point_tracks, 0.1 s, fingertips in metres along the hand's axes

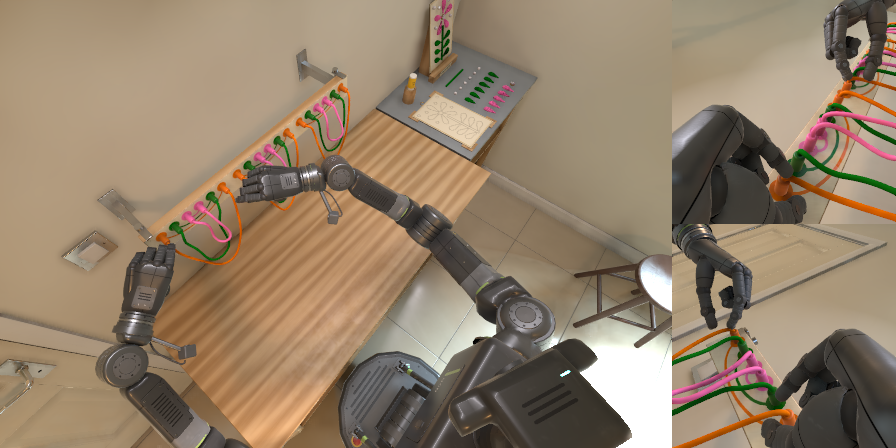R -209 -57 762, -87 19 46, -45 10 -89, 9, tips 16 30 124, 15 64 126, 7 44 74, -10 41 66, -21 39 60. L -356 64 700, -19 -53 83, -42 81 42, 8, tips 15 -30 124, 16 -63 125, 6 -43 74, -10 -41 66, -22 -39 59. Base. Camera 1100, -2 -48 -88
0: (286.1, 185.9, 0.707)
1: (249.0, 198.1, 0.775)
2: (240.5, 198.6, 0.749)
3 thumb: (0.016, 0.030, 0.124)
4 index: (0.015, 0.064, 0.126)
5 middle: (0.007, 0.044, 0.074)
6 ring: (-0.010, 0.041, 0.066)
7 little: (-0.021, 0.039, 0.060)
10: (152.9, 292.8, 0.601)
11: (166.8, 258.1, 0.706)
12: (169.5, 248.0, 0.694)
13 thumb: (0.015, -0.030, 0.124)
14 index: (0.016, -0.063, 0.125)
15 middle: (0.006, -0.043, 0.074)
16 ring: (-0.010, -0.041, 0.066)
17 little: (-0.022, -0.039, 0.059)
base: (0.000, 0.000, 0.000)

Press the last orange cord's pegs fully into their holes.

0: (286.3, 185.9, 0.706)
1: (249.3, 198.2, 0.774)
2: (240.6, 198.6, 0.749)
3 thumb: (0.015, 0.031, 0.124)
7 little: (-0.021, 0.039, 0.059)
10: (150.7, 290.5, 0.605)
11: (164.6, 256.5, 0.710)
12: (167.2, 246.2, 0.698)
14 index: (0.015, -0.064, 0.125)
15 middle: (0.006, -0.044, 0.074)
16 ring: (-0.010, -0.040, 0.065)
17 little: (-0.021, -0.039, 0.059)
